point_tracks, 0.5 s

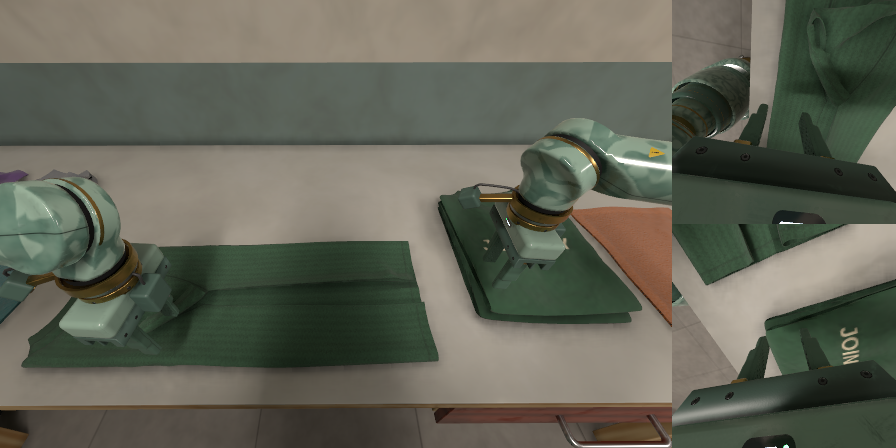R 268 75 475, 0 71 70, 9 -70 71, 44. L -249 146 401, 1 71 71, 6 -71 71, 44. Base. Head 0 45. Camera 1291, 0 -71 -71
0: (529.8, 215.3, 0.391)
1: (501.4, 283.9, 0.452)
2: (489.4, 252.7, 0.498)
10: (110.8, 278.1, 0.316)
11: (169.3, 305.8, 0.424)
12: (146.8, 349.8, 0.378)
base: (0.000, 0.000, 0.000)
head: (-0.001, 0.785)

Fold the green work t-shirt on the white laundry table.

0: (529.9, 215.3, 0.391)
1: (501.6, 283.9, 0.453)
2: (489.5, 252.8, 0.498)
10: (111.1, 278.0, 0.317)
11: (169.5, 305.7, 0.424)
12: (147.0, 349.7, 0.379)
base: (0.016, -0.087, 0.005)
head: (-0.001, 0.788)
